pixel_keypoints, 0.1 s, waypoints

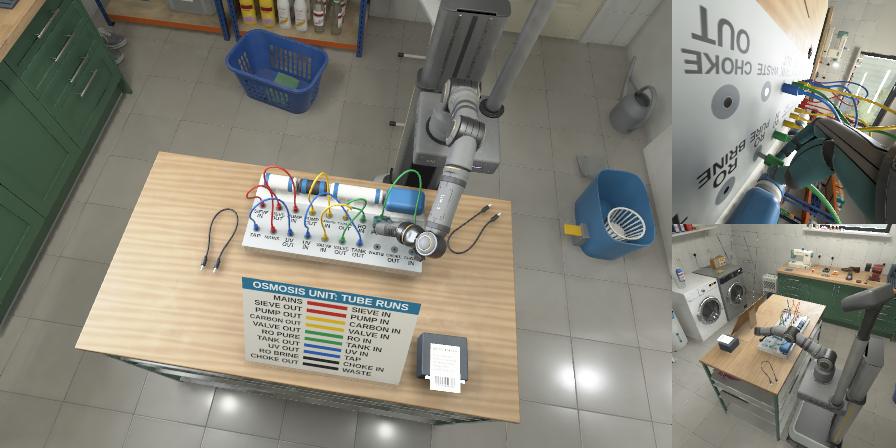R 138 -17 1261, -3 -46 89, -100 1 -3, 3, tips 14 28 104, 13 49 106, 5 38 53. Base. Camera 1191, 2 -45 -89

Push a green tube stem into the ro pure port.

R550508493546492501541492501t500514496i502486495m500499500 B500500500
